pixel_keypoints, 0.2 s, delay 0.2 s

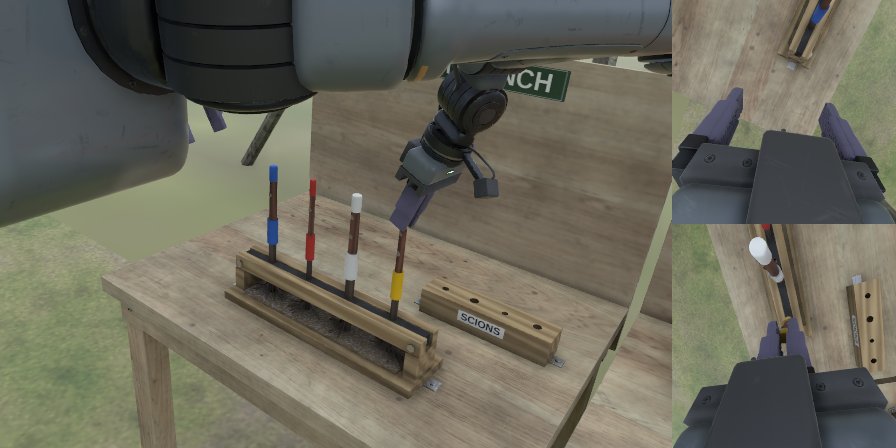R 103 -10 863, -34 72 60, 67 -27 70, 11. L -253 -177 1094, 34 91 25, -40 38 -84, 94. Base. Camera 627, 6 -90 -43

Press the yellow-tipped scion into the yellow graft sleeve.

R605411499563504507571498498 L341269500 B500500500
